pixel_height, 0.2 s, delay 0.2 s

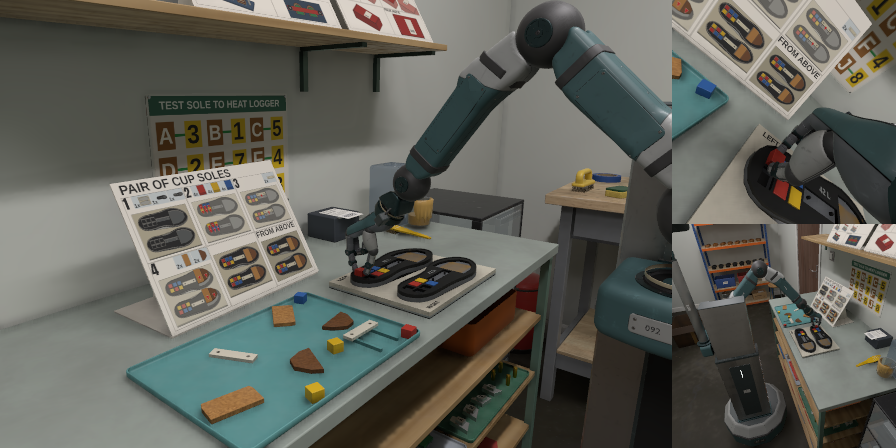R 55 376 1053, -2 100 1, -73 -2 68, 8, tips 15 31 124, 16 63 126, 6 45 63. Base. Camera 422, 0 25 97, 100 0 0

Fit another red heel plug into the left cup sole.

R360259065500499500510t500493500i500507500m500499505 B500500500
